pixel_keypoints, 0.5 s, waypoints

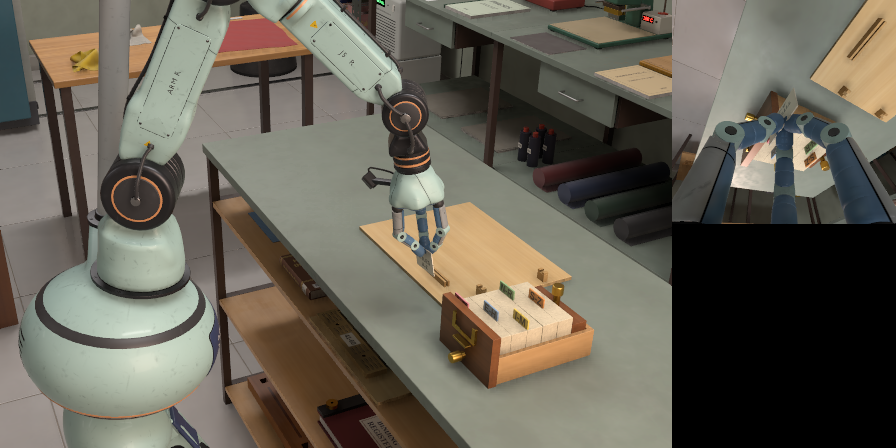R 149 38 1502, 17 87 46, 89 -34 31, 0, tips 0 -9 146, 6 4 146, -6 4 146. Base. Camera 898, 0 -89 -47

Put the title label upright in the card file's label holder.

R608486444611588444621581445t500510495i488493492m511492492 B500500500
